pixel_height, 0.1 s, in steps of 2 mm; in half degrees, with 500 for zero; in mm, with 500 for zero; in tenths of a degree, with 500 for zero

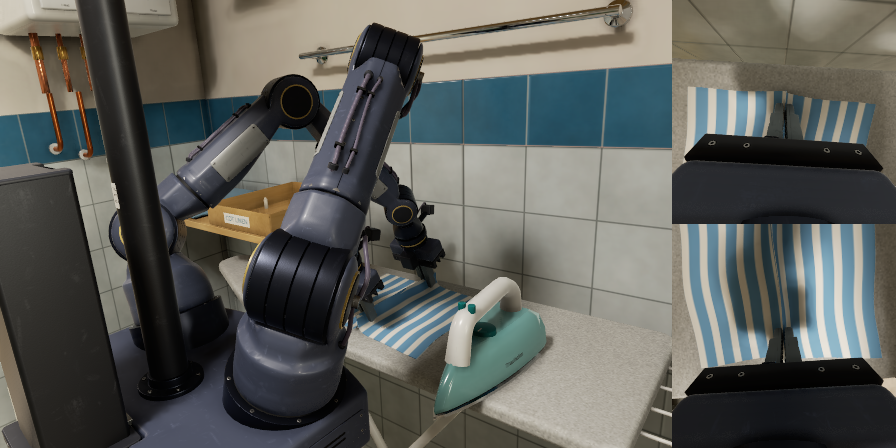R 33 447 904, 30 91 30, 71 0 -71, 3. L 181 449 1055, 30 91 30, 71 -1 -70, 3. Base. Camera 1354, -2 27 96, 100 8 0

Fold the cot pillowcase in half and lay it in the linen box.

R366292476500500500503 L427261476500500500502 B500500500
